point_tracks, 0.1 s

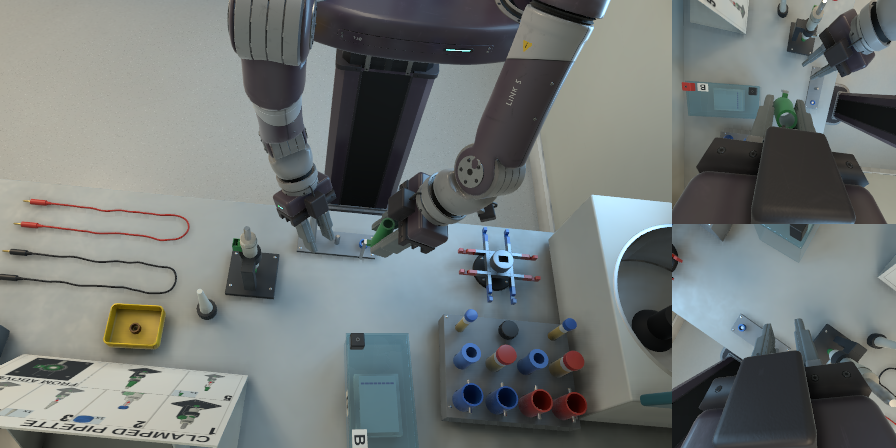R -32 27 973, 23 75 61, -75 54 -38, 31. L 71 22 797, -50 39 78, 8 -87 48, 29. Base. Camera 1809, 8 -48 -88
0: (299.9, 185.7, 0.899)
1: (328.0, 230.0, 0.983)
2: (307.1, 245.0, 0.963)
10: (432.6, 204.6, 0.704)
11: (382.4, 223.2, 0.809)
12: (381.3, 251.9, 0.785)
base: (0.000, 0.000, 0.000)

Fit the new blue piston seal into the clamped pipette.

0: (323.0, 177.3, 0.927)
1: (350.2, 217.9, 1.013)
2: (332.6, 234.4, 0.992)
10: (432.6, 204.7, 0.703)
11: (382.0, 231.5, 0.802)
12: (381.6, 243.2, 0.792)
